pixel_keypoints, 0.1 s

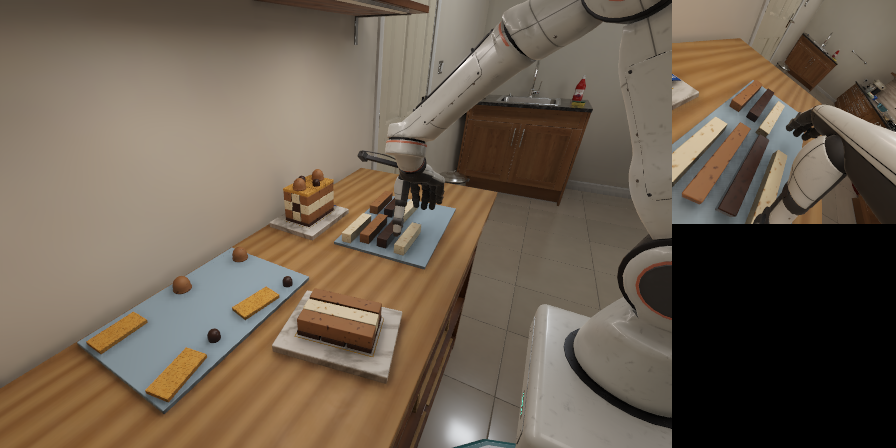R 211 -21 951, 3 87 50, 51 -44 74, 136, tips 22 -24 171, 30 157 172, 6 157 173, -18 158 168, -39 151 143. Base. Camera 509, -1 -88 -47

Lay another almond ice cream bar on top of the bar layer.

R575438482560515478580481482t500501500i500501499m500499500r500500500l499504497 B500500500
